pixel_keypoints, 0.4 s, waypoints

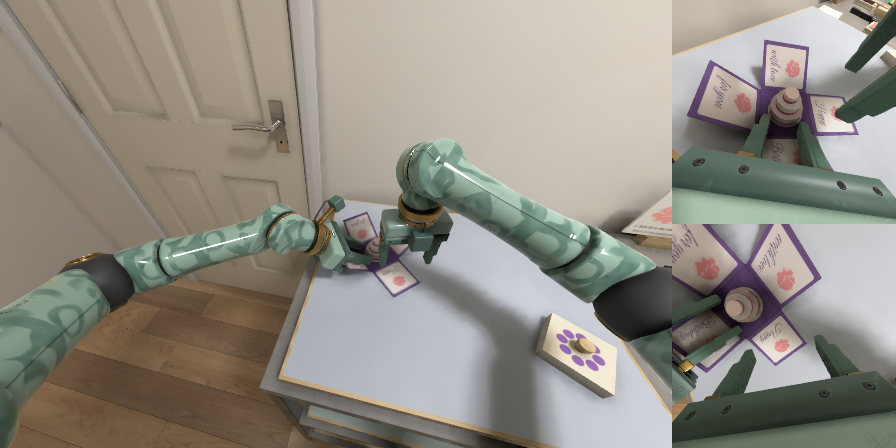R 143 71 470, 5 71 70, 100 -7 0, 82. L 62 68 538, 77 28 58, 30 64 -71, 39. Base. Camera 446, 0 -74 -67

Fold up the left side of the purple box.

R582502501547576468590555519 L485524506530557506520530506 B500500500
